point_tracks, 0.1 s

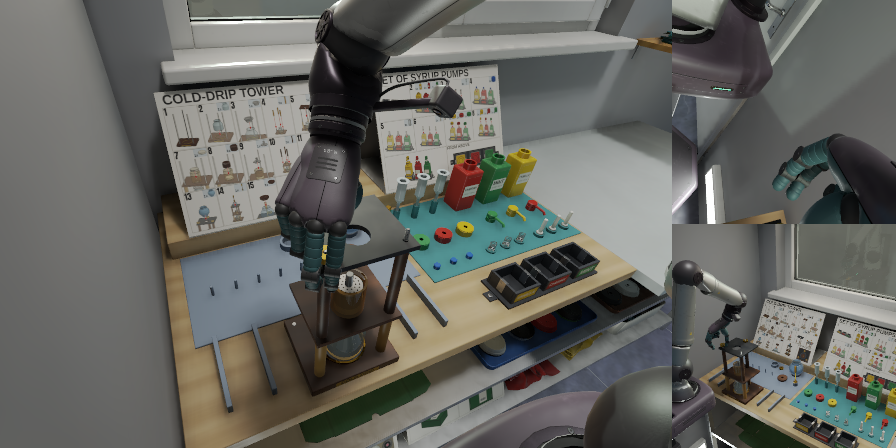R -6 44 411, -6 77 63, -24 60 -76, 45, tips 14 14 125, 23 74 126, 6 74 125, -10 40 66, -21 38 55. Base. Camera 1383, 6 -78 -63
0: (336.3, 170.6, 0.335)
1: (336.7, 243.5, 0.435)
2: (322.5, 282.7, 0.386)
3: (0.014, 0.014, 0.125)
4: (0.023, 0.074, 0.126)
5: (0.006, 0.074, 0.125)
6: (-0.010, 0.040, 0.066)
7: (-0.021, 0.038, 0.055)
base: (0.000, 0.000, 0.000)

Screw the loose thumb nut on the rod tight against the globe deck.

0: (333.2, 180.9, 0.320)
1: (332.8, 258.6, 0.414)
2: (321.2, 291.0, 0.376)
3: (0.015, 0.020, 0.124)
4: (0.023, 0.073, 0.126)
